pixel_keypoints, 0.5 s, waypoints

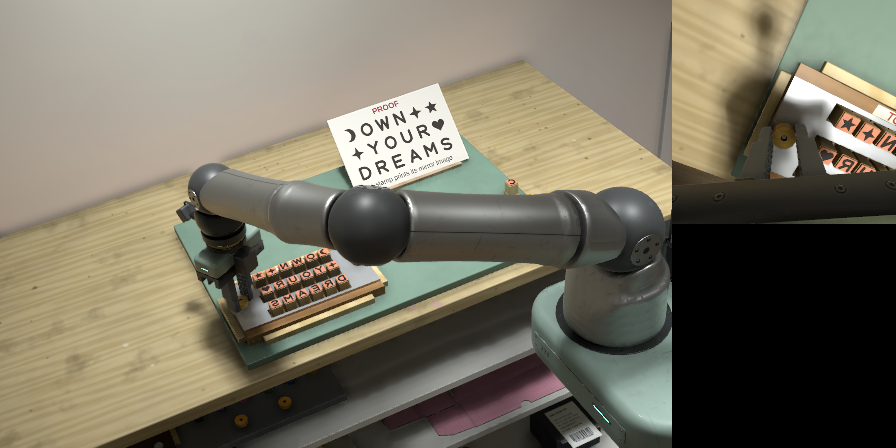R -157 122 1588, 11 78 61, 58 -55 60, 22. Base. Camera 1107, -12 -78 -61

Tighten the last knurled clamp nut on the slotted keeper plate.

R390526500392626498415595503 B500500500
